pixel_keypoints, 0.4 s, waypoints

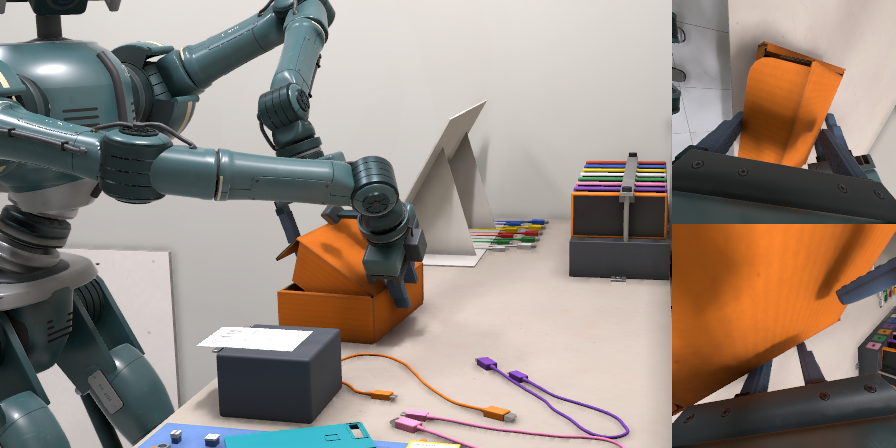R 99 91 1507, 25 67 69, 27 -74 62, 35. L -5 25 1557, 35 94 5, 86 -30 -41, 101. Base. Camera 432, -3 -98 -19

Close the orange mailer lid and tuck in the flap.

R549511501563617501572573501 L462399501528486499464531498 B500500500
